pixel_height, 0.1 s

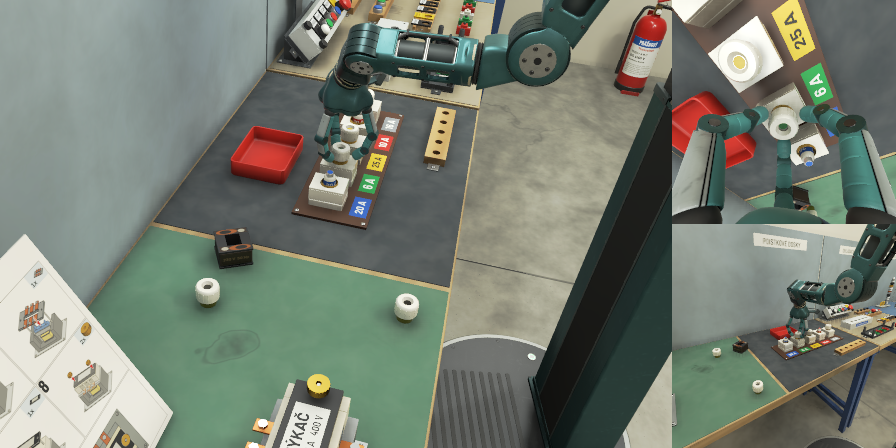R 62 676 1072, 0 100 -1, 29 -1 -96, 43, tips 0 -30 153, 26 15 153, -26 15 153. Base. Camera 749, 5 62 78, 100 -8 0

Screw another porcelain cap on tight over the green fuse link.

R340148073501449501499t500500500i500500500m500500500 B500500500
